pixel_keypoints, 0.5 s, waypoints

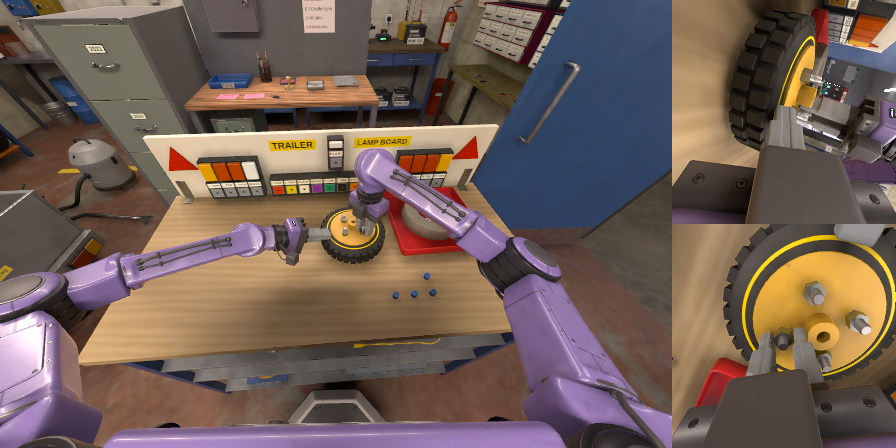R 84 13 654, 0 67 74, -71 -52 47, 22. L -30 29 650, 85 -4 53, 33 -73 -59, 0. Base. Head -1 48. Camera 569, 0 -67 -74

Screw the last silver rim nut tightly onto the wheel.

R532461497528511502528503493 L450518506491510504487520511 B500500500
